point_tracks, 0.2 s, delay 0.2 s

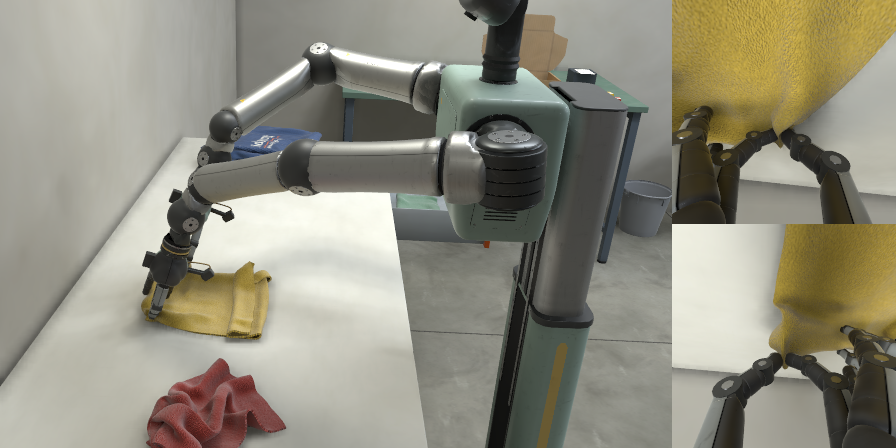R -378 49 1640, -45 83 33, 21 46 -87, 0, tips 0 -10 144, 23 78 145, 0 8 145, -23 77 145. L -393 187 1492, -37 87 33, 15 41 -90, 1, tips 0 5 144, 23 -84 142, 0 -13 145, -23 -80 144. Base. Camera 1625, 5 -91 -41
0: (194.6, 200.9, 1.600)
1: (175.5, 241.5, 1.649)
2: (175.5, 245.5, 1.631)
3: (0.000, -0.010, 0.144)
4: (0.023, 0.078, 0.145)
5: (0.000, 0.008, 0.145)
6: (-0.023, 0.077, 0.145)
10: (169.1, 262.6, 1.452)
11: (152.4, 312.3, 1.483)
12: (153.2, 307.2, 1.501)
13: (0.000, 0.005, 0.144)
14: (0.023, -0.084, 0.142)
15: (0.000, -0.013, 0.145)
16: (-0.023, -0.080, 0.144)
base: (0.000, 0.000, 0.000)

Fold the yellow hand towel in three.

0: (197.5, 197.0, 1.598)
1: (178.4, 237.8, 1.647)
2: (178.2, 241.7, 1.629)
3: (0.000, 0.015, 0.130)
5: (0.000, -0.027, 0.122)
6: (-0.023, 0.078, 0.145)
10: (173.7, 253.1, 1.440)
11: (155.7, 302.9, 1.470)
12: (156.5, 298.1, 1.488)
13: (0.000, -0.019, 0.129)
14: (0.023, -0.078, 0.145)
15: (0.000, 0.022, 0.123)
16: (-0.023, -0.077, 0.146)
